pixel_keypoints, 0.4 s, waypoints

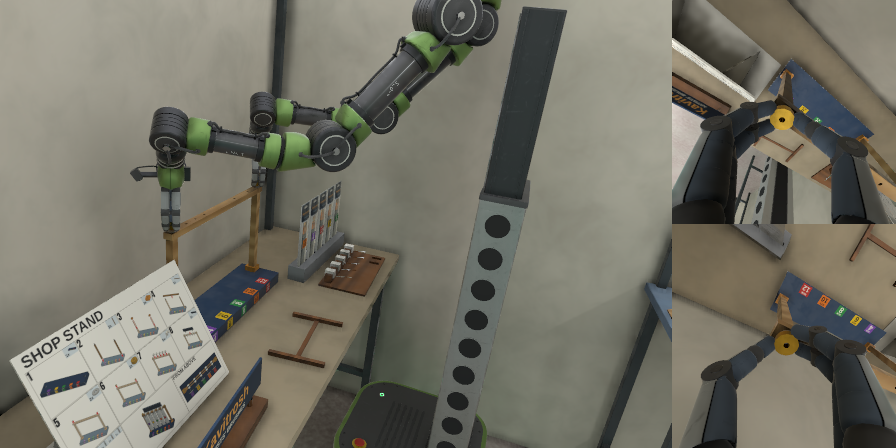R -243 -134 1566, -9 94 32, 25 33 -91, 17, tips 0 -17 145, 12 16 146, -12 18 146. L -382 -4 1183, -9 94 31, -25 -33 91, 16, tips 0 17 144, 12 -16 146, -12 -16 146. Base. Camera 794, 10 -93 -36

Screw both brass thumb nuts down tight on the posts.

R423376500422432496419435504t500501500i500499500m500499500 L337421498338494494334498505t500498500i500501500m500502500 B500500500
